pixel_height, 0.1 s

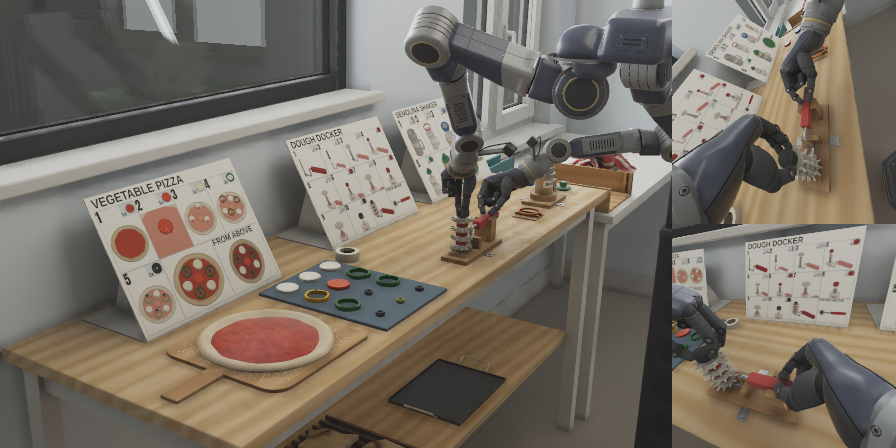R 390 625 2060, -39 74 -54, -82 0 58, 0, tips 16 38 123, 16 59 124, 7 45 65, -10 42 58, -22 41 52. L 308 586 1942, -1 100 0, -3 0 -100, 22, tips 15 -28 124, 24 -64 126, 6 -66 125, -10 -42 56, -22 -42 51. Base. Camera 713, 0 31 95, 100 0 0

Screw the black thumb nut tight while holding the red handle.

R487210087500500500501t499503499i500497499m500500500r500500501l501500500 L463208128500550499485t501485496i499508497m501506497r500500500l501500500 B500500500
